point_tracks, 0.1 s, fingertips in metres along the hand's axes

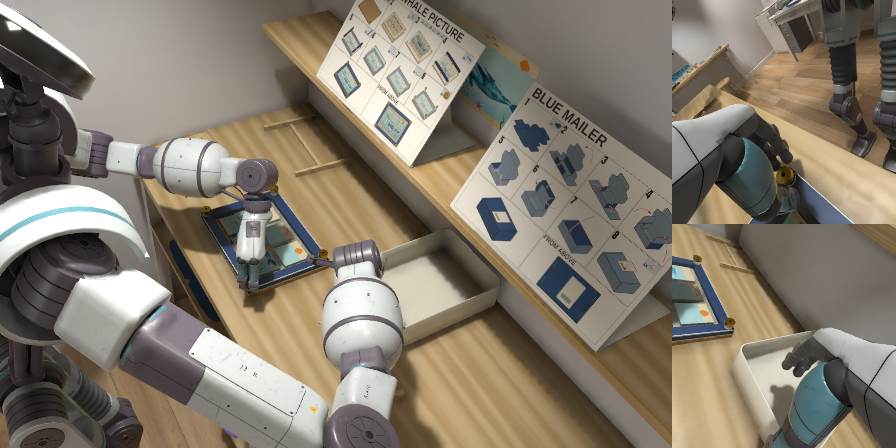R 58 161 1603, -6 73 68, 41 -60 68, 110, tips 22 -7 153, 34 123 155, 9 123 155. L -211 126 1727, -5 73 68, -5 -69 73, 34, tips 22 -32 153, 34 -86 155, 9 -86 155. Base. Camera 1342, 5 -73 -68
0: (365.1, 257.0, 1.521)
1: (349.3, 313.3, 1.559)
2: (371.3, 275.1, 1.647)
3 thumb: (0.022, -0.007, 0.153)
4 index: (0.034, 0.123, 0.155)
5 middle: (0.009, 0.123, 0.155)
10: (247.3, 239.6, 1.645)
11: (249.4, 266.4, 1.746)
12: (248.7, 282.5, 1.707)
13 thumb: (0.022, -0.032, 0.153)
14 index: (0.034, -0.086, 0.155)
15 middle: (0.009, -0.086, 0.155)
base: (0.000, 0.000, 0.000)

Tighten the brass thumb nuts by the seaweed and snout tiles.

0: (365.0, 257.0, 1.521)
1: (349.3, 313.3, 1.559)
2: (371.3, 275.1, 1.647)
4 index: (0.033, 0.123, 0.154)
10: (247.1, 235.3, 1.635)
11: (249.3, 262.2, 1.737)
12: (248.5, 279.0, 1.697)
13 thumb: (0.021, -0.030, 0.154)
14 index: (0.034, -0.086, 0.154)
15 middle: (0.009, -0.087, 0.155)
